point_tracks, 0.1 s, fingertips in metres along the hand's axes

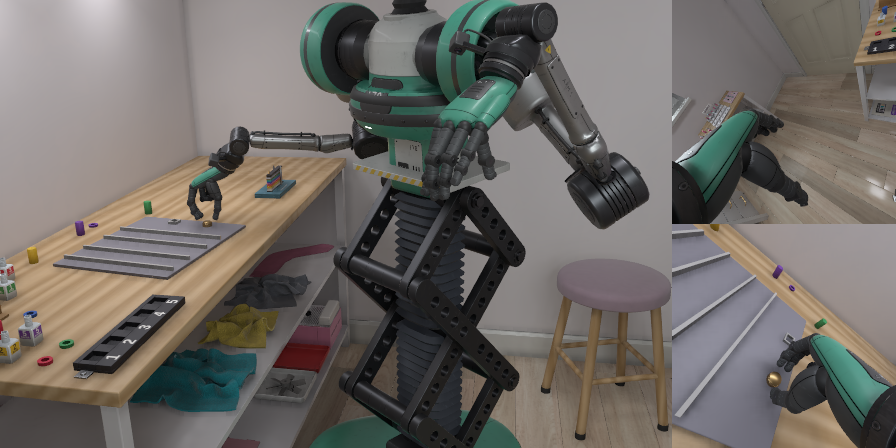R -336 -25 1844, 4 95 31, -94 -8 33, 33, tips 15 23 124, 24 71 125, 6 71 125, -10 40 66, -21 39 60. L 167 -59 945, 4 95 31, 79 -22 58, 96, tips 15 12 123, 21 -106 124, 4 -106 125, -13 -107 122, -28 -104 102. Base. Camera 576, -4 -95 -31
0: (201.6, 168.6, 1.806)
1: (214.9, 214.0, 1.835)
2: (197.2, 212.6, 1.852)
3 thumb: (0.015, 0.023, 0.124)
4 index: (0.024, 0.071, 0.125)
5 middle: (0.006, 0.071, 0.125)
6 ring: (-0.010, 0.040, 0.066)
7 little: (-0.021, 0.039, 0.060)
10: (461.4, 88.0, 0.907)
11: (488.4, 170.8, 0.978)
12: (429.0, 186.9, 0.911)
13 thumb: (0.015, 0.012, 0.123)
14 index: (0.021, -0.106, 0.124)
15 middle: (0.004, -0.106, 0.125)
16 ring: (-0.013, -0.107, 0.122)
17 little: (-0.028, -0.104, 0.102)
base: (0.000, 0.000, 0.000)

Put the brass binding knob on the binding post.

0: (202.1, 173.6, 1.810)
1: (215.3, 218.9, 1.839)
2: (197.7, 217.4, 1.856)
3 thumb: (0.015, 0.023, 0.125)
7 little: (-0.021, 0.039, 0.059)
10: (461.3, 88.1, 0.907)
11: (488.4, 170.9, 0.978)
12: (428.9, 187.0, 0.911)
